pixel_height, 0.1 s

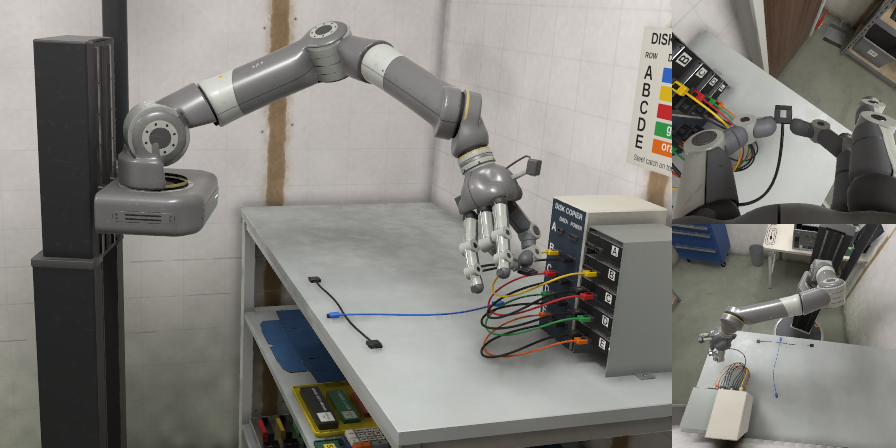R 320 407 1308, 39 82 -42, -67 -7 -74, 16, tips 0 -22 158, 30 105 172, 0 18 160, -30 95 176. Base. Camera 613, 1 26 97, 100 -5 0

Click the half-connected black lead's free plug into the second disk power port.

R532258214501473499485t500510495i500503498m500485492r500500500 B500500500
